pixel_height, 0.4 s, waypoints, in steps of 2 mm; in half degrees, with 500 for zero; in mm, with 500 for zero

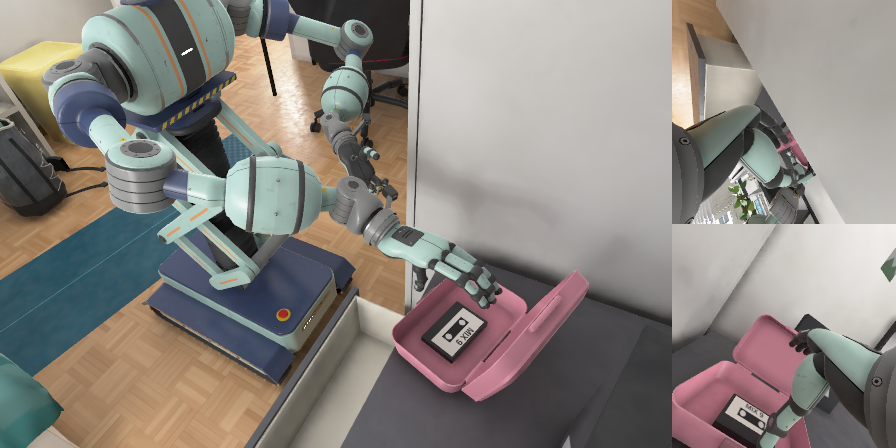R 128 556 394, 43 81 -40, 59 -59 -55, 96, tips 15 -28 114, 21 121 114, 4 121 116, -12 122 111. L 34 582 750, 36 -50 -79, -19 -87 46, 44, tips 15 -17 124, 21 -76 125, 4 -76 125, -12 -77 121. Camera 1385, -7 70 71, 99 10 0

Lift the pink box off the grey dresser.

R434286397513510514500t500510506i500482511m500482510r500482510 L378169402500500500499t500500500i500501500m500500500r500500500
